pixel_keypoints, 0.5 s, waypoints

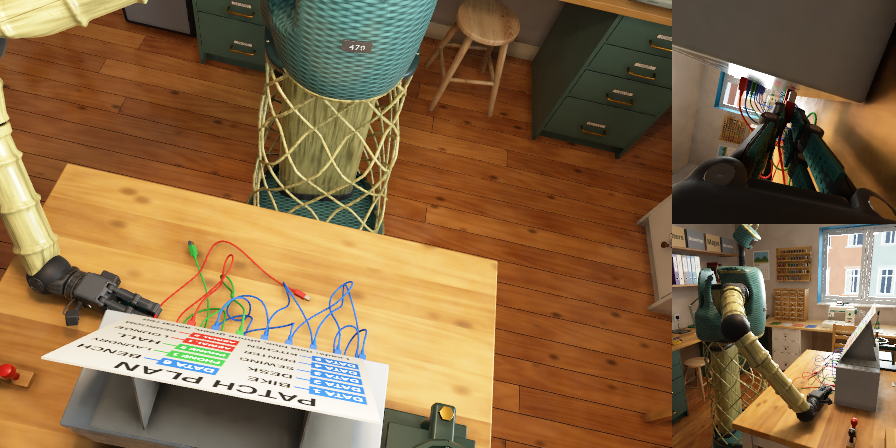R -394 190 1095, 93 36 -8, -12 49 86, 11. Base. Camera 1146, 12 -49 -86

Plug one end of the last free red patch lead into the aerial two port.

R259609495309639499312643491 B500500500
